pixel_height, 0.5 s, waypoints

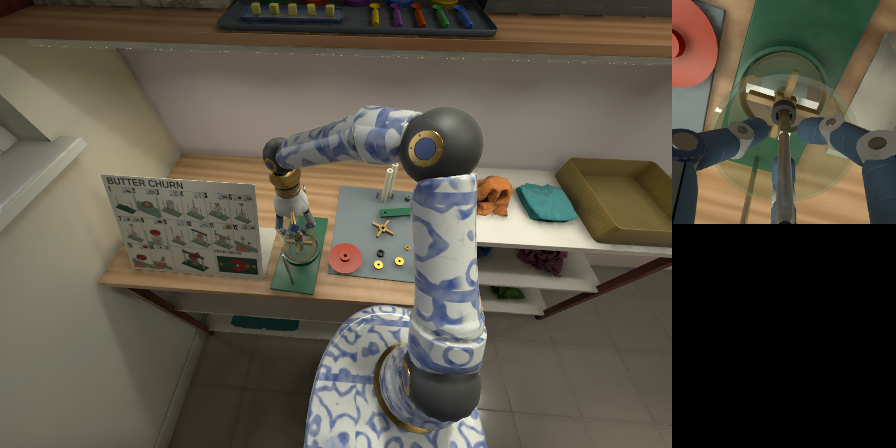R -114 598 415, 0 100 -3, -95 1 30, 25, tips 0 -22 146, 18 10 146, -17 10 145. Base. Camera 737, 0 81 58, 100 0 0

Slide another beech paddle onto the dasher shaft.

R295227139500500500508t500497501i503502501m496502501
